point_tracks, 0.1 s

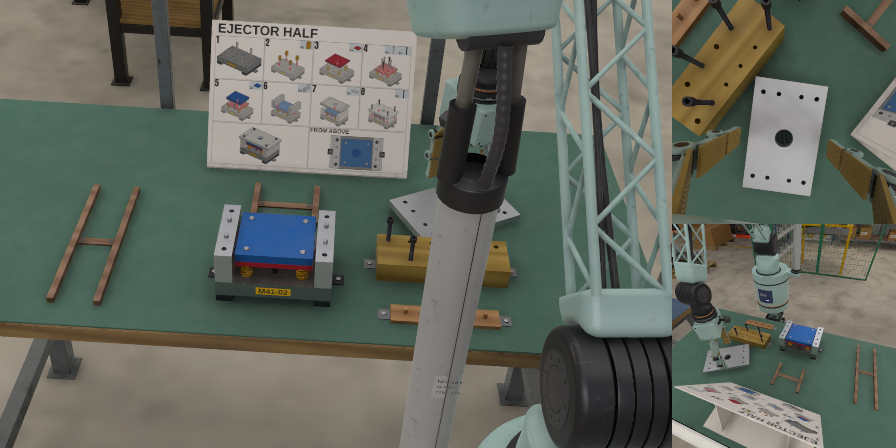R 239 -55 1720, -9 76 64, -47 -60 65, 156. Base. Camera 1069, 5 -78 -63
0: (468.0, 145.1, 1.643)
1: (482.6, 221.8, 1.663)
2: (432.2, 170.2, 1.777)
base: (0.000, 0.000, 0.000)

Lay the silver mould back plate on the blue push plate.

0: (465.8, 155.4, 1.658)
1: (480.2, 231.2, 1.678)
2: (430.4, 179.3, 1.791)
